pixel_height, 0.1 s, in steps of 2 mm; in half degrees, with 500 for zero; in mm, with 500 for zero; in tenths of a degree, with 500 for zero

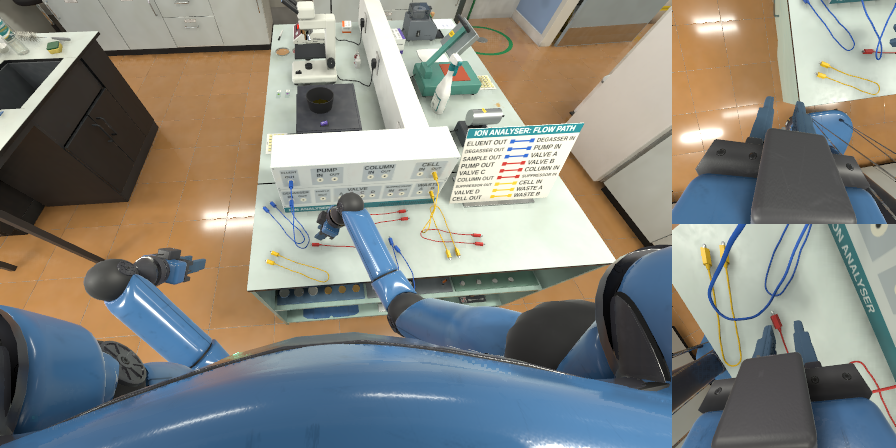R -54 789 423, -43 90 10, 24 1 97, 28. L -384 643 251, 11 87 48, 98 0 -22, 30. Base. Camera 1670, 0 87 50, 100 0 0

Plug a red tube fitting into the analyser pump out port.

R316236432501483503500 L193262514
